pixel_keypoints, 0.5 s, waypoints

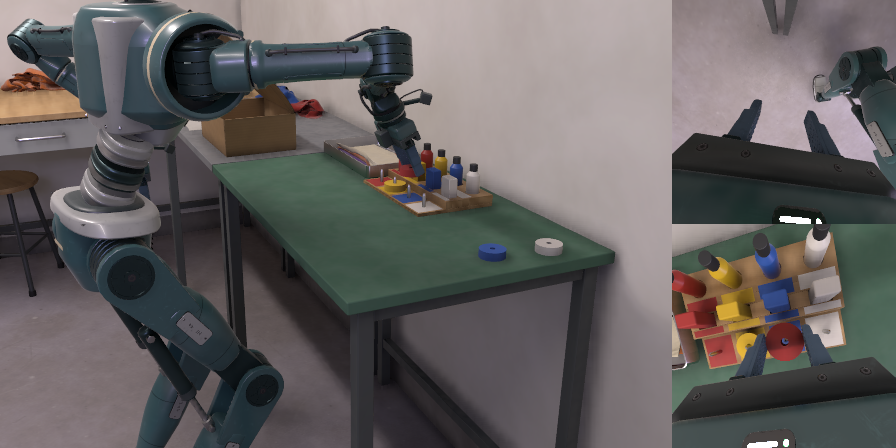R 169 -127 1653, 40 79 46, 38 31 -87, 48. L -492 -53 1935, 10 93 36, 26 32 -91, 60. Base. Camera 1305, -1 -94 -34

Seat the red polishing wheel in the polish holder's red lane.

R530332565544393560555402566 B500500500
